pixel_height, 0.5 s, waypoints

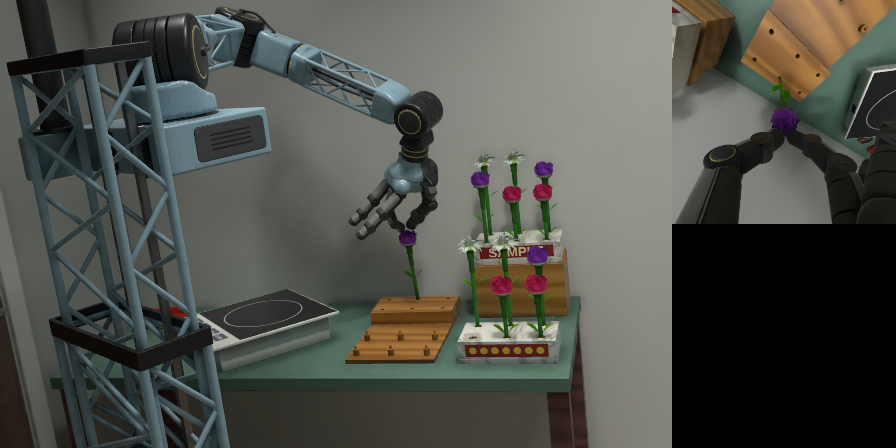R 106 440 1939, -16 91 38, -95 -4 -32, 2, tips 0 -12 173, 30 123 159, 0 14 178, -30 118 163. Camera 666, -3 21 98, 99 13 0

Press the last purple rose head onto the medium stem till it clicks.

R406228210499500501498t500500500i500496504m500493498r500498501
